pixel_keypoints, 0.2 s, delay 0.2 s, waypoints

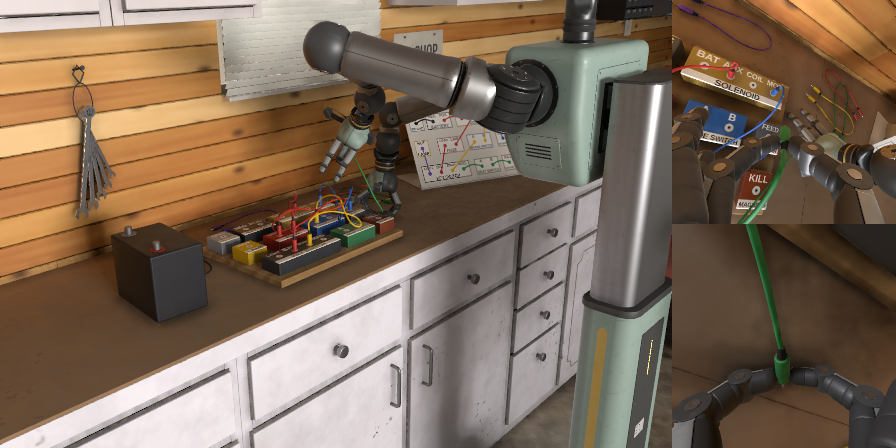R 128 -23 2024, -9 93 35, -98 -15 15, 8, tips 0 -14 128, 23 102 129, 0 12 131, -23 102 129. L 23 -183 1813, -25 51 82, 51 -65 56, 5, tips 0 12 144, 23 -78 145, 0 -10 146, -23 -77 145. Base. Camera 658, -2 -94 -33

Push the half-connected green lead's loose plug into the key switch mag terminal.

R546432500544489501537487500t500508496i500491508m500486491r500491508 L520356500509394499506401501t500478488i500499500m500535478r500499500 B500500500
